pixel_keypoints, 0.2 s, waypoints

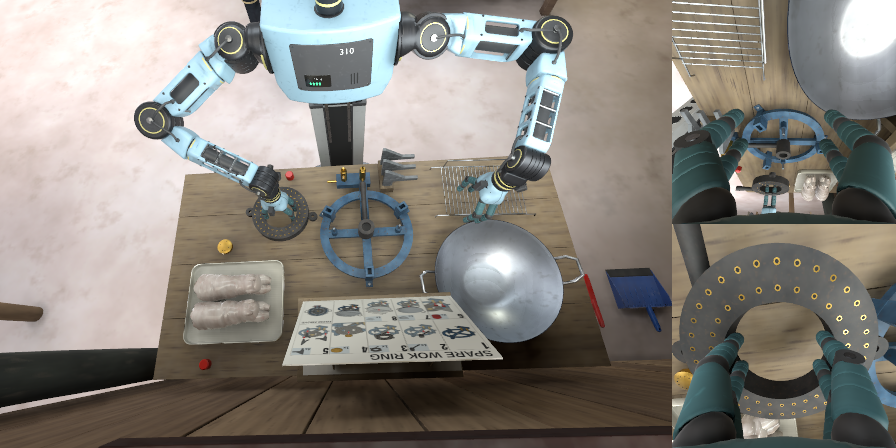R -190 -41 1082, 6 35 93, 99 7 -9, 78, tips 18 -51 136, 19 43 138, -19 43 138, -19 -51 136. L 389 -59 910, -21 35 91, 4 93 -35, 83, tips 19 50 131, 19 -50 131, -19 -50 131, -19 50 131. Base. Camera 1831, -5 -35 -93

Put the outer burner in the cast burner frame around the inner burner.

R451455447439476454478481450t505456476i500557468m500560465r500448466 L659440501635491502629447499t500500499i500500500m500500500r500500500 B500500500
